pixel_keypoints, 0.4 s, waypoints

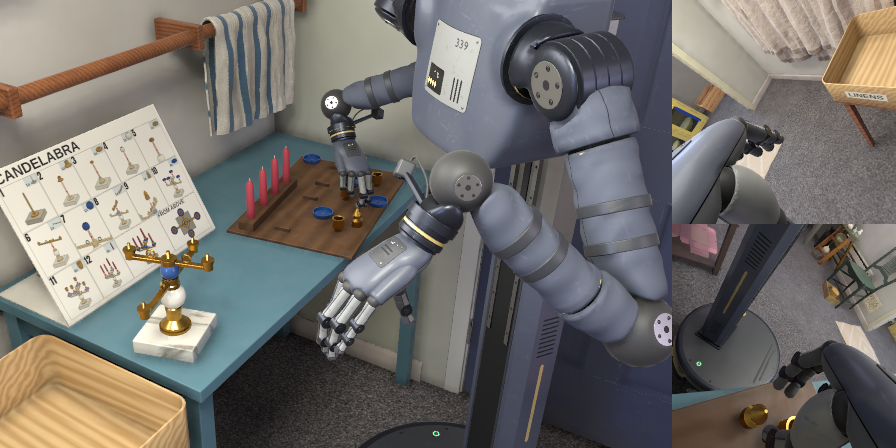R 50 -63 1732, -3 87 49, 40 46 -79, 36, tips 15 21 124, 24 72 126, 7 72 126, -10 40 66, -21 39 60. L 40 131 927, -2 87 49, 92 -18 36, 96, tips 15 12 123, 21 -106 124, 4 -106 125, -13 -107 122, -28 -104 102. Base. Camera 882, 3 -87 -49

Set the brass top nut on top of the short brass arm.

R522390501515451503526469499t500500500m500500500r500500500l501500500 L535533499
